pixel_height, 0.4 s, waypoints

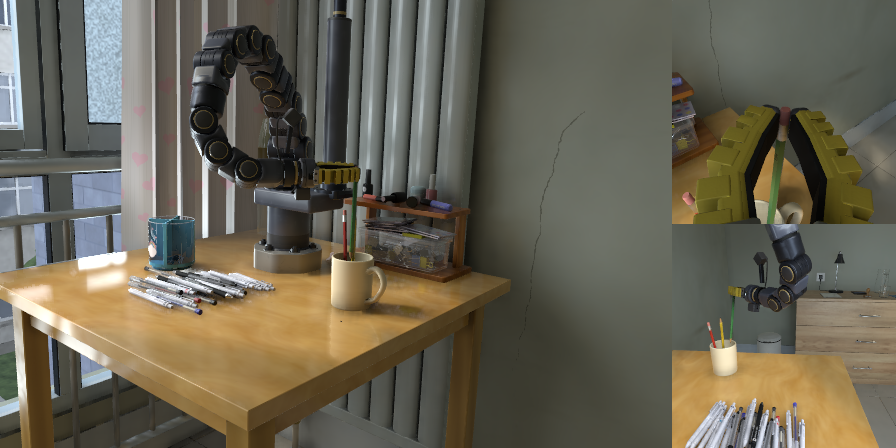R 26 89 979, 97 -3 23, 23 16 -96, 5. Camera 347, 1 18 98, 100 -4 0

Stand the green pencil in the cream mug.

R349202205500499500499
